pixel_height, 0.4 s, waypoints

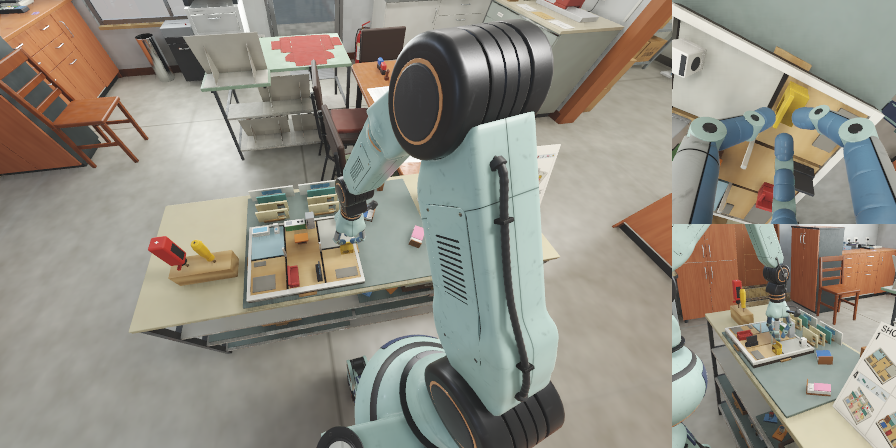R 38 665 390, -2 100 4, 11 4 -99, 18, tips 0 -17 147, 15 8 146, -14 9 147. Base. Camera 774, 0 83 56, 100 0 0

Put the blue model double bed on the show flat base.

R353225115498560501560t500470500i526515500m473515500 B500500500
